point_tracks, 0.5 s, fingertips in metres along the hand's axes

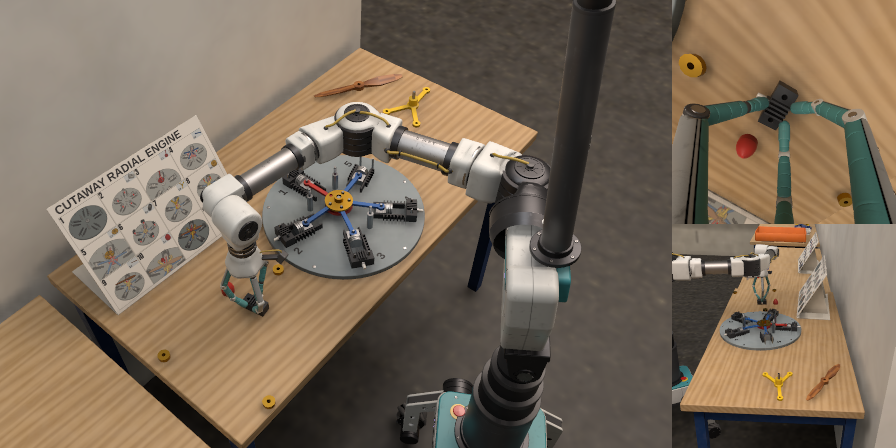R -196 184 1578, 0 65 76, -47 67 -57, 27, tips 0 -28 200, 13 9 200, -14 9 200. Base. Camera 1346, -1 -65 -76
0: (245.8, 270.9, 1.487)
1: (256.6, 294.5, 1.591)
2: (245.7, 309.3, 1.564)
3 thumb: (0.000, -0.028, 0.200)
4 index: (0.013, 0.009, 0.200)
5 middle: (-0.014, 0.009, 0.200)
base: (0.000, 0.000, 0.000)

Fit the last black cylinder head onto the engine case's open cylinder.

0: (245.7, 271.0, 1.487)
1: (254.3, 297.6, 1.586)
2: (247.9, 306.3, 1.570)
3 thumb: (0.000, -0.021, 0.198)
4 index: (0.004, 0.002, 0.198)
5 middle: (-0.005, 0.004, 0.198)
